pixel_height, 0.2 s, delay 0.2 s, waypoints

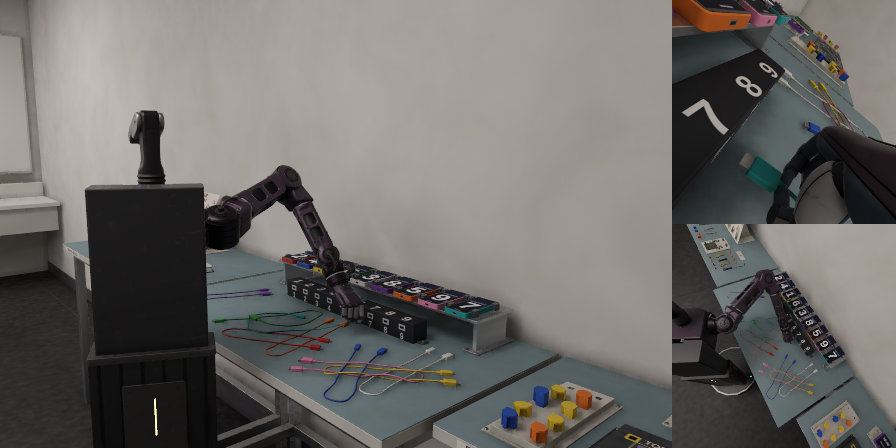R 53 542 1513, 4 100 3, 57 0 -82, 0, tips 15 32 90, 16 45 91, 6 38 52, -9 35 48, -18 35 43. Base. Camera 569, 0 17 99, 100 -1 0

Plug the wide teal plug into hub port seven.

R353323026501501500501t502514492i503487492m500499501r501499501l501499500 B500500500
